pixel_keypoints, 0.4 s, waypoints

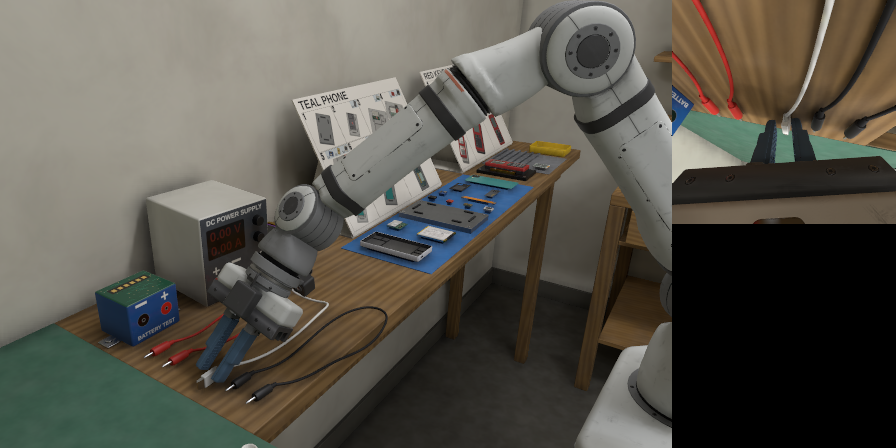R -154 180 712, -54 84 -5, 79 48 -39, 17. Camera 454, 0 -93 -37

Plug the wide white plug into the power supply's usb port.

R412583519369709503380718510
